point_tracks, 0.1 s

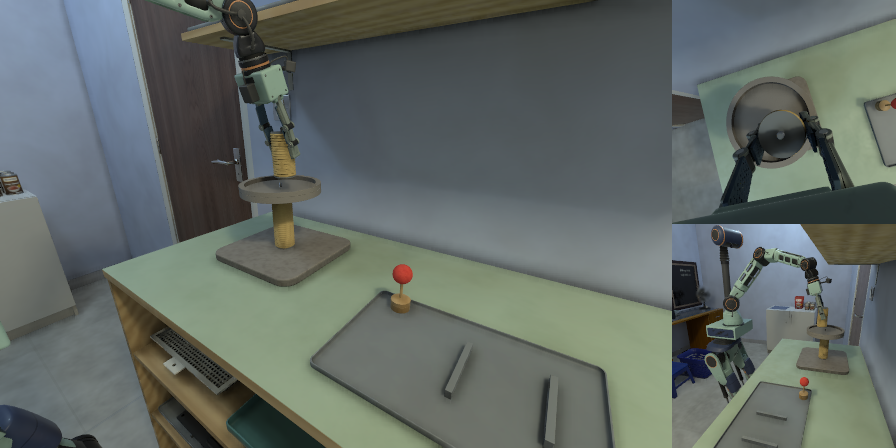R -131 -189 761, 22 78 58, 79 21 -58, 56. Base. Camera 1232, -1 -94 -35
0: (265.8, 98.2, 0.692)
1: (272.5, 146.4, 0.783)
2: (293.4, 148.4, 0.739)
base: (0.000, 0.000, 0.000)

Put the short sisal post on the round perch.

0: (263.9, 98.2, 0.704)
1: (272.1, 145.7, 0.793)
2: (289.9, 147.3, 0.755)
